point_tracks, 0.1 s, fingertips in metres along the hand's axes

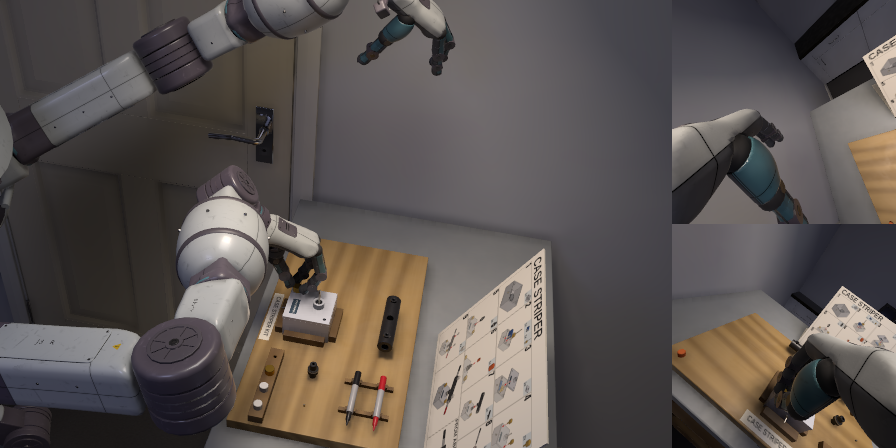R -78 110 1547, -2 77 64, 100 3 0, 0, tips 23 47 152, 32 60 151, 8 75 156. L 122 -302 1470, -27 52 81, -95 -4 -30, 119, tips 21 14 152, 30 -130 154, 6 -130 154. Base. Camera 1157, 6 -78 -63
0: (294.1, 232.7, 1.470)
1: (289.6, 279.4, 1.547)
2: (299.8, 279.7, 1.547)
3 thumb: (0.023, 0.047, 0.152)
4 index: (0.032, 0.060, 0.151)
5 middle: (0.008, 0.075, 0.156)
10: (424.4, 12.1, 1.373)
11: (365.5, 55.9, 1.450)
12: (435.4, 63.4, 1.491)
13 thumb: (0.021, 0.014, 0.152)
14 index: (0.030, -0.130, 0.154)
15 middle: (0.006, -0.130, 0.154)
base: (0.000, 0.000, 0.000)

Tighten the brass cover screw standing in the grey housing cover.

0: (294.2, 233.1, 1.469)
1: (289.6, 279.9, 1.546)
2: (299.9, 279.8, 1.547)
3 thumb: (0.023, 0.049, 0.151)
4 index: (0.032, 0.061, 0.151)
5 middle: (0.008, 0.073, 0.155)
10: (425.1, 12.6, 1.372)
11: (366.1, 56.4, 1.449)
12: (436.0, 63.9, 1.490)
13 thumb: (0.021, 0.013, 0.152)
